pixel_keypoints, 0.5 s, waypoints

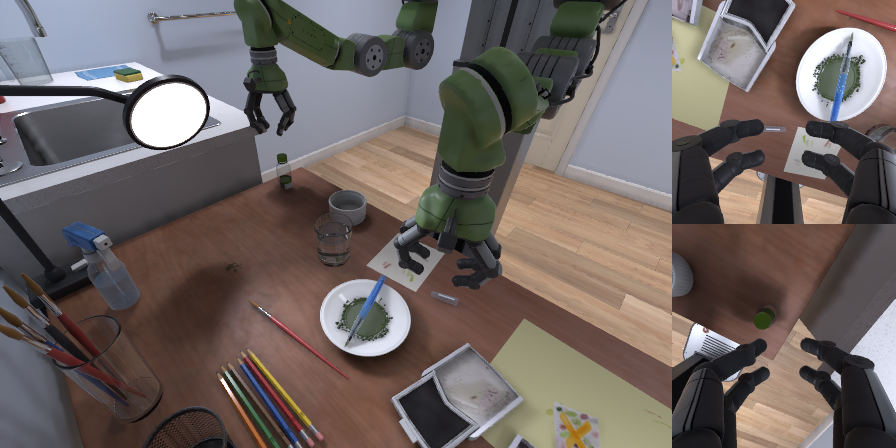R -163 -250 813, 0 79 62, -96 -16 21, 37, tips 19 -26 146, 18 26 146, -18 26 147, -18 -26 146. L 156 71 476, 2 78 63, -90 -26 35, 40, tips 18 28 130, 18 -28 131, -18 -28 130, -18 27 131. Camera 459, -1 -79 -62

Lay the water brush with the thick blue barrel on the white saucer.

done
